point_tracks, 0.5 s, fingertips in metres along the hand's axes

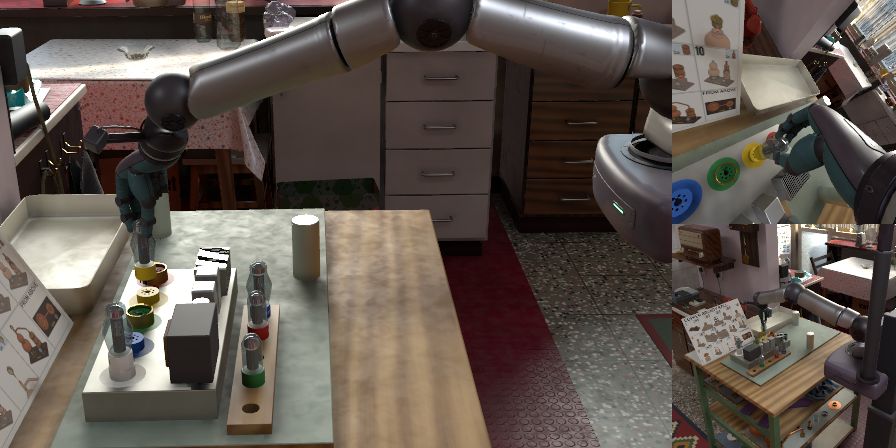R -284 1 1348, 1 92 39, -59 -31 75, 17, tips 15 30 124, 25 62 125, 6 63 125, -10 43 56, -22 42 51. Base. Camera 703, -1 -92 -39
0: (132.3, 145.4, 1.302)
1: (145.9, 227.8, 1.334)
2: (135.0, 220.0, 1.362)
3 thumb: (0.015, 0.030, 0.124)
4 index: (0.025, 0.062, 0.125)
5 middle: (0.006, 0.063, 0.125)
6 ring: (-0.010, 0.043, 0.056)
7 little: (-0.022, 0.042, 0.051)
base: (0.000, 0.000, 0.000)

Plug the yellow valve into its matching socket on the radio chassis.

0: (134.1, 152.6, 1.307)
1: (144.3, 232.9, 1.345)
2: (138.5, 227.9, 1.362)
3 thumb: (0.018, 0.052, 0.116)
4 index: (0.022, 0.050, 0.121)
5 middle: (0.006, 0.052, 0.120)
6 ring: (-0.010, 0.043, 0.055)
7 little: (-0.021, 0.041, 0.052)
